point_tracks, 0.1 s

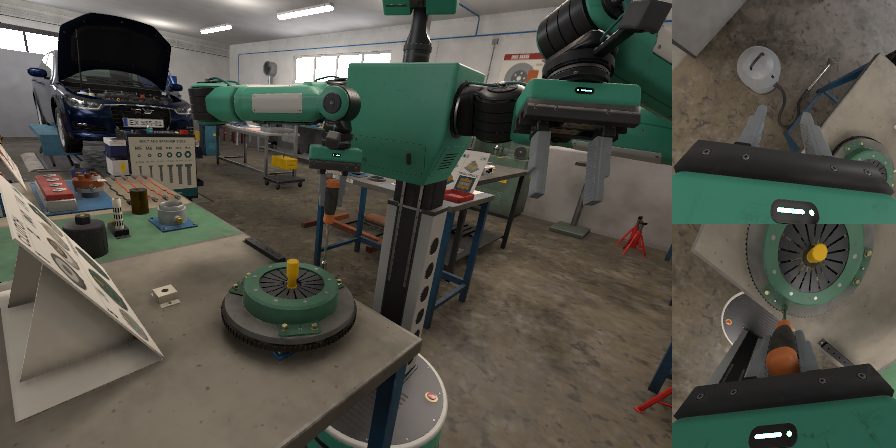R -12 -53 756, -10 94 32, -99 -6 -12, 29. L 256 -38 370, -20 97 -16, -96 -16 22, 45. Base. Camera 445, 9 -94 -33
0: (335.0, 146.2, 0.718)
1: (340.4, 200.5, 0.759)
2: (319.1, 198.9, 0.753)
10: (573.4, 91.3, 0.389)
11: (532.1, 184.5, 0.377)
12: (597.0, 192.8, 0.363)
base: (0.000, 0.000, 0.000)

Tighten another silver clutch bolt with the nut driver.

0: (335.0, 146.0, 0.720)
1: (333.7, 199.2, 0.763)
2: (326.1, 199.7, 0.753)
10: (573.2, 91.2, 0.389)
11: (531.9, 184.4, 0.377)
12: (596.8, 192.6, 0.363)
